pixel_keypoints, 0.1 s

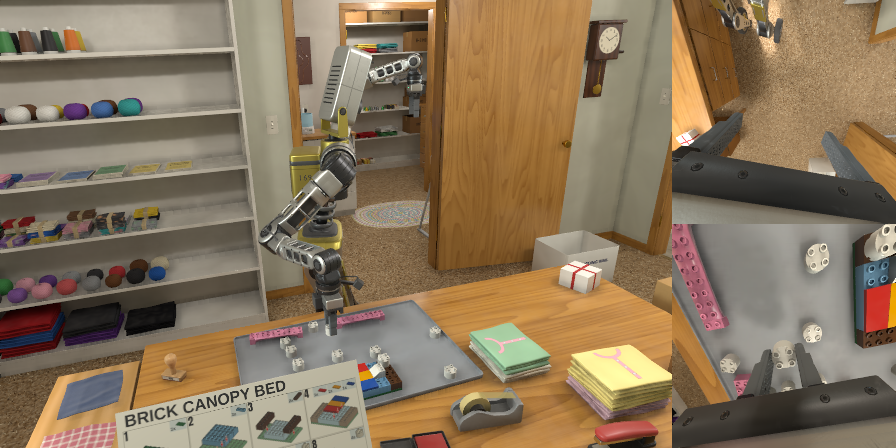R -14 296 1253, 5 93 36, 30 32 -90, 31. L 336 -480 1890, 5 94 35, -1 -35 94, 110. Base. Camera 795, -4 -94 -35

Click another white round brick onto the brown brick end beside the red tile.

R494608459494659458499671462 L577290500 B500500500
